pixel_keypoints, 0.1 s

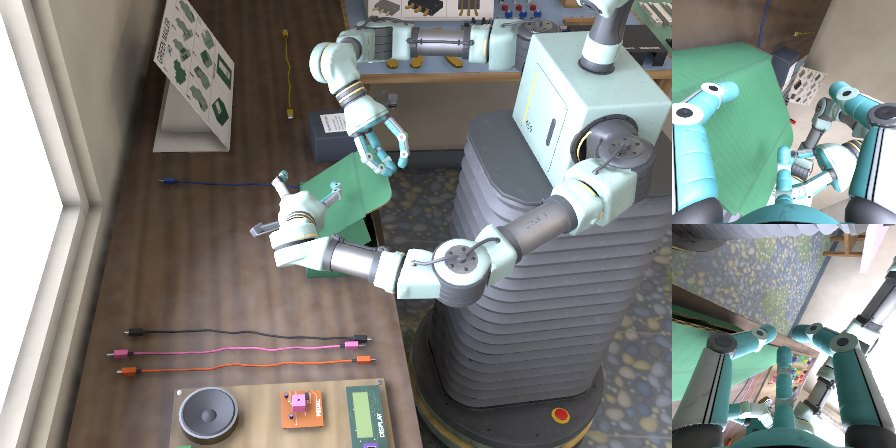R 114 -117 1396, 51 86 6, 9 2 -100, 20, tips 0 -18 147, 16 9 146, -15 9 147. L -60 -59 1408, 4 -41 91, -75 -62 -24, 103, tips 0 60 147, 52 -29 147, -51 -30 147. Base. Camera 1892, 3 -72 -69

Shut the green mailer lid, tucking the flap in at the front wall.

R525335501554413502557411498t500499500i500500500m500501500 L457489535444423531487485531t500500500i500500500m500500500 B500500500
